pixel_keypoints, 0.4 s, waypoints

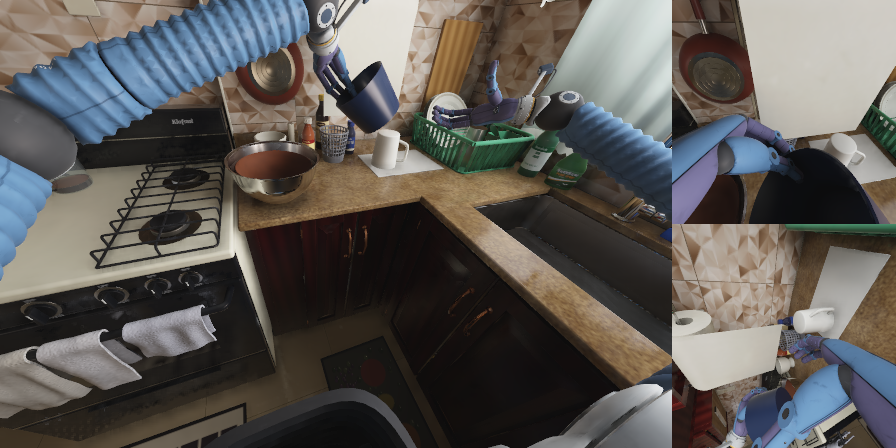R 318 -351 581, -89 -37 -26, -32 12 94, 116, tips 15 -45 127, 23 129 130, 6 129 130, -11 130 126. L 43 -347 598, 57 45 69, 49 48 -72, 0, tips 14 -31 145, 23 -44 142, 7 -46 142, -11 -43 138. Camera 1287, 5 -76 -64

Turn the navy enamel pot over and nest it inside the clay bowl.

R658325495649260501607313489t500500500i500500500m500500500r500499500 L456226477480307493476305491t502468494i495517490m499512494r501505497
